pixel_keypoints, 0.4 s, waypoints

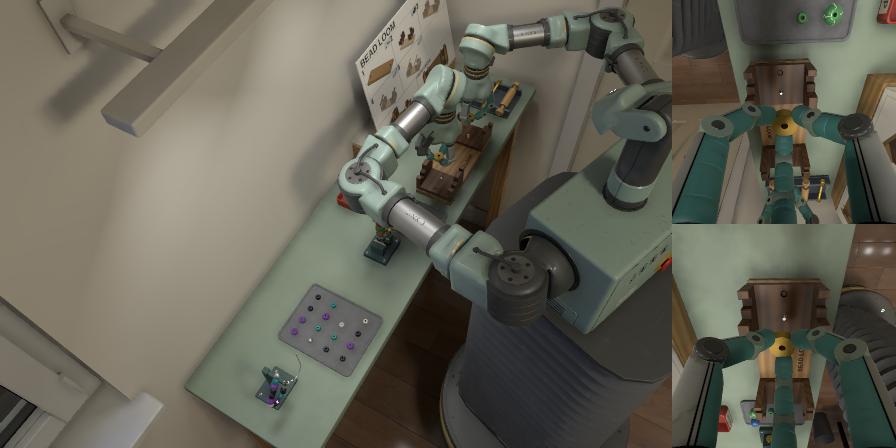R 353 -284 1591, 10 55 83, 47 71 -53, 19, tips 0 -18 146, 14 8 146, -15 9 146. L 250 -166 1480, 9 52 85, -99 0 11, 18, tips 0 17 146, 14 -9 146, -16 -9 146. Base. Camera 1309, -11 -55 -83

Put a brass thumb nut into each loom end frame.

R637287501631334498635341503t500509496i491495496m510492494 L607357532600406527610405529t500489494i485507492m517509491 B500500500
